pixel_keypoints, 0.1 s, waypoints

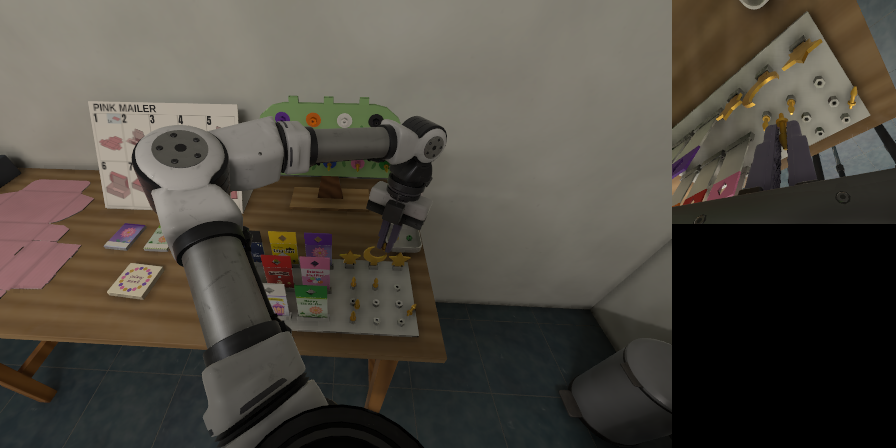R 104 42 614, -17 82 54, 87 38 -30, 8. Base. Camera 1342, 0 -72 -69

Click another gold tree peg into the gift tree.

R553447485535515500543521505 B500500500
